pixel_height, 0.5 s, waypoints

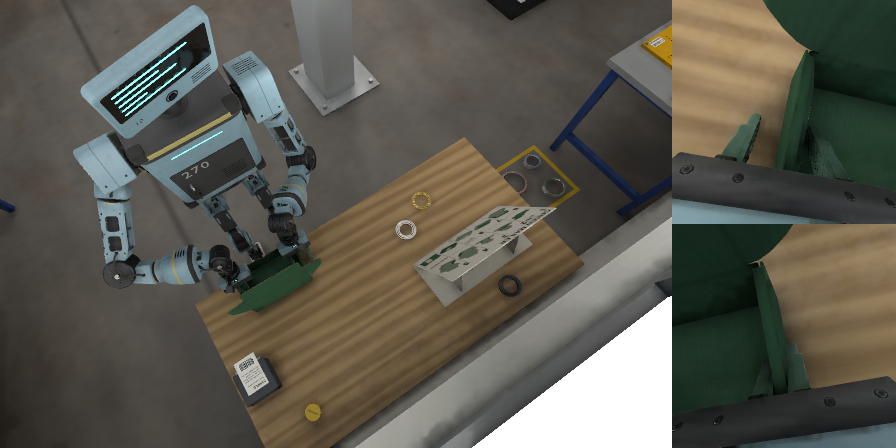R -435 1410 290, 25 88 -41, -86 0 -51, 9. L -228 1400 410, 25 88 -41, -86 0 -51, 56. Base. Camera 1435, -7 93 37, 100 7 0

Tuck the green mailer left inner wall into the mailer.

R247293024499500500491 L302260034500500500455 B500500500
